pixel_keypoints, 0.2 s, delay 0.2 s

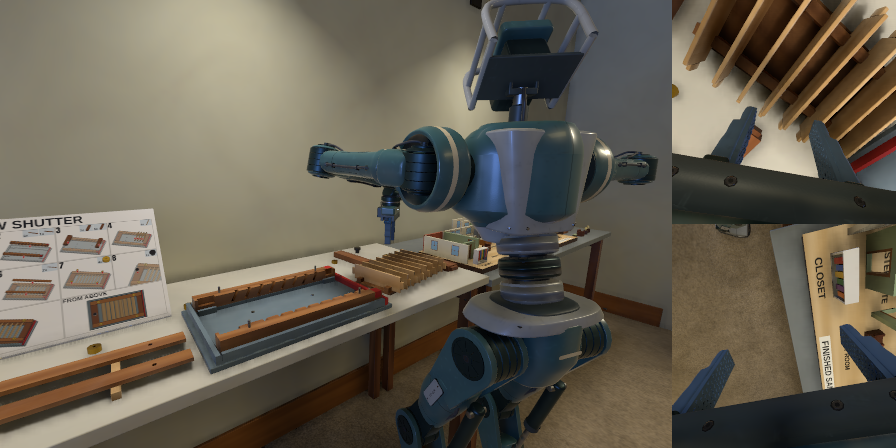R 664 13 1157, 0 98 19, -60 -15 78, 110. L 191 53 1113, -1 98 19, -36 17 -92, 56. Base. Camera 388, 0 -98 -19

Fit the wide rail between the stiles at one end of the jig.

R680456500 L575468548568518553576512542 B500500500
